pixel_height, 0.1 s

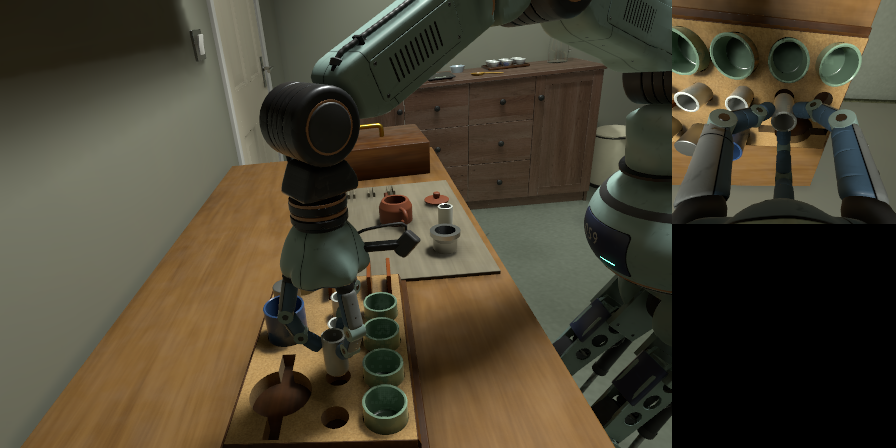R -40 342 434, -2 100 -1, -48 -2 -88, 24, tips 0 -20 146, 17 10 146, -17 10 146. Base. Camera 437, -4 41 91, 99 11 0

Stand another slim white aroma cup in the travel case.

R332338094500500500485t500508497i491495495m509495496 B500500500
